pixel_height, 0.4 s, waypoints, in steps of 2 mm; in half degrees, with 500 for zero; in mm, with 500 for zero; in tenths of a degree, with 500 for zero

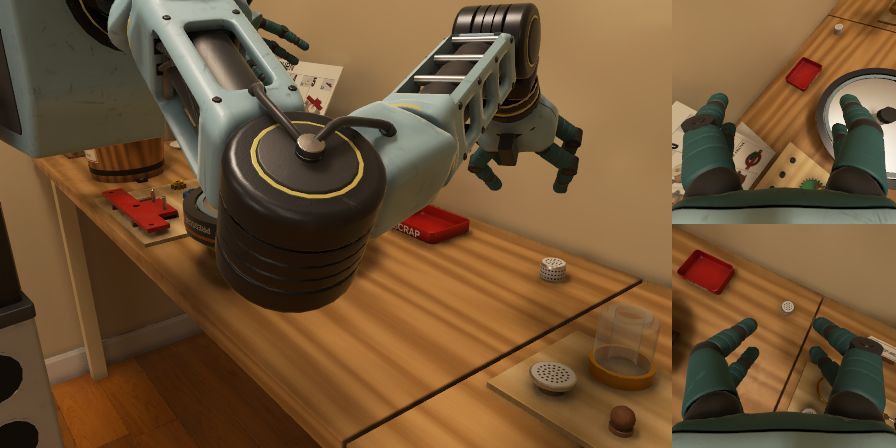R 231 201 692, 38 73 57, 88 -9 -47, 57, tips 19 -35 131, 19 38 131, -19 38 131, -19 -38 131. L -92 108 1095, 77 63 -6, -25 22 -94, 112, tips 19 66 131, 19 -66 131, -19 -66 131, -19 66 131. Base. Camera 1202, -1 36 93, 100 2 0

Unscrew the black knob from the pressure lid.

R493205465502519513493t500501500i500496500m500496500r500504500 L285063546500500500500 B500500500
